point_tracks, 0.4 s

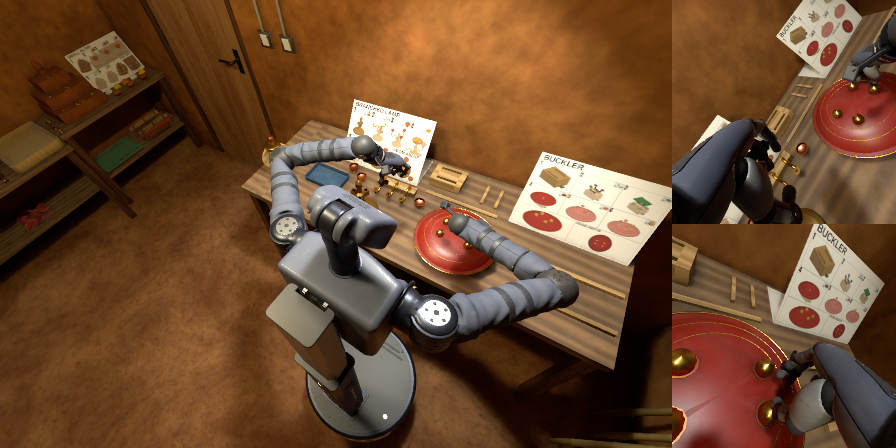R 511 55 1198, 15 55 82, 90 -43 12, 26, tips 16 34 122, 24 75 127, 6 74 125, -10 41 66, -21 39 60. L 207 -154 1149, 12 59 80, -89 42 -17, 29, tips 16 -17 107, 17 -77 108, 6 -44 74, -10 -40 66, -21 -39 60. Base. Camera 1165, -12 -59 -80
0: (478.8, 219.6, 1.099)
1: (466.6, 240.3, 1.195)
2: (477.0, 235.0, 1.200)
3: (0.016, 0.034, 0.122)
4: (0.024, 0.075, 0.127)
5: (0.006, 0.074, 0.125)
6: (-0.010, 0.041, 0.066)
7: (-0.021, 0.039, 0.060)
10: (393.7, 154.4, 1.053)
11: (387.0, 182.6, 1.145)
12: (398.7, 177.2, 1.153)
13: (0.016, -0.017, 0.107)
14: (0.017, -0.077, 0.108)
15: (0.006, -0.044, 0.074)
16: (-0.010, -0.040, 0.066)
17: (-0.021, -0.039, 0.060)
base: (0.000, 0.000, 0.000)

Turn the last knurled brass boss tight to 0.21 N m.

0: (474.1, 224.1, 1.111)
1: (460.9, 250.1, 1.192)
2: (472.7, 236.0, 1.221)
3: (0.015, -0.004, 0.124)
4: (0.024, 0.074, 0.126)
5: (0.006, 0.074, 0.126)
6: (-0.010, 0.040, 0.066)
7: (-0.021, 0.039, 0.059)
10: (393.6, 154.4, 1.053)
11: (386.9, 182.6, 1.145)
12: (398.7, 177.1, 1.153)
13: (0.016, -0.016, 0.107)
